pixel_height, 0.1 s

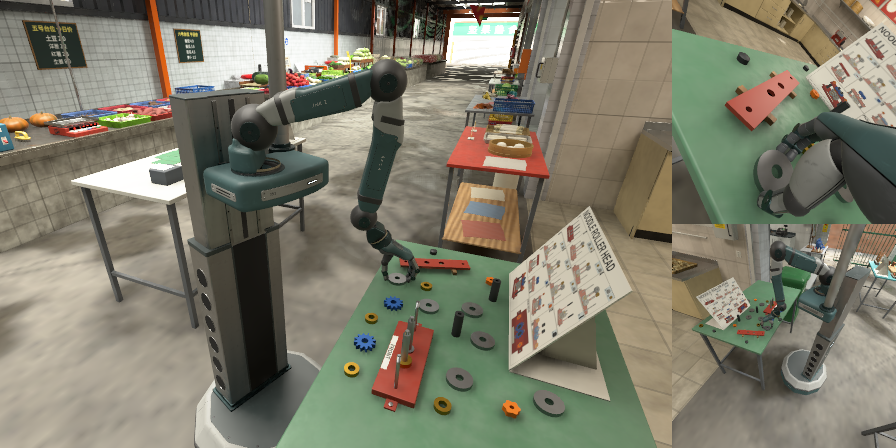R 194 638 945, 0 100 0, 100 0 -2, 51, tips 15 14 124, 24 80 125, 6 79 125. Base. Camera 652, 0 44 90, 100 -1 0

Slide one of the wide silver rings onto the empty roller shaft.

R397274021500500500484t501512499i500494500m500495500
